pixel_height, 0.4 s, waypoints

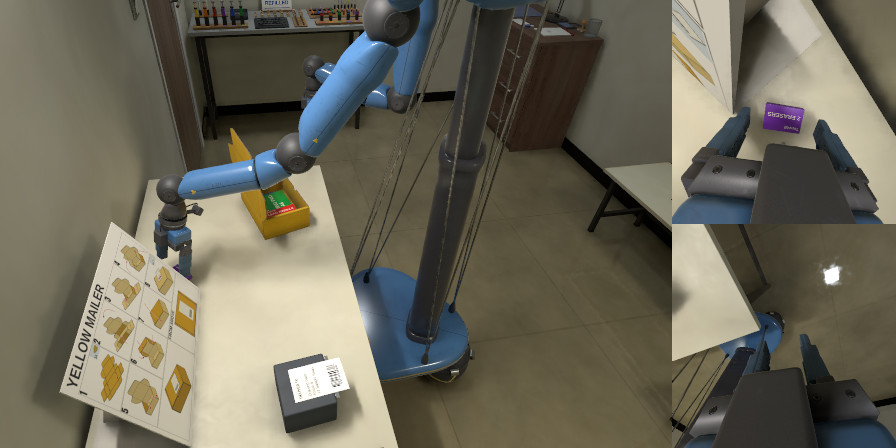R -66 802 1492, 0 100 0, 0 0 100, 44. L -426 871 848, -16 97 -18, -76 0 64, 92. Base. Camera 929, 1 65 76, 100 -2 0

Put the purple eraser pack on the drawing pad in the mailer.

R314126127 L175273017500499500500 B500500500
